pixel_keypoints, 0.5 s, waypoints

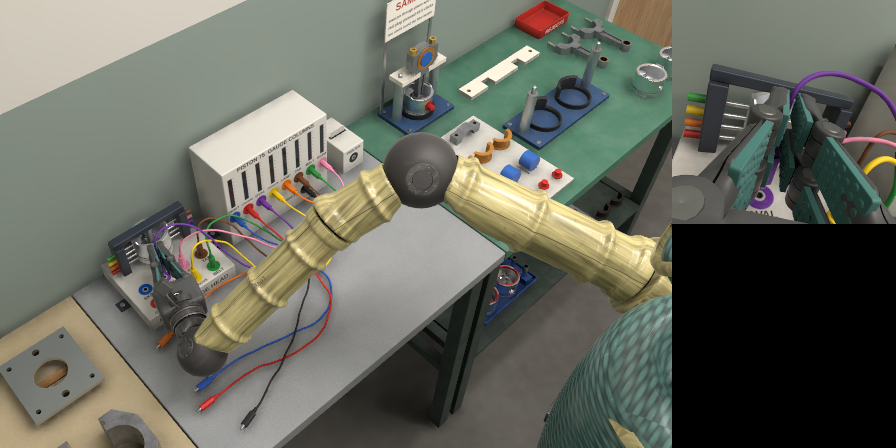R -334 63 1362, -46 -66 59, 89 -35 30, 6. Camera 1174, 0 -66 -75

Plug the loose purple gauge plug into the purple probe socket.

R347625509320559509330554508
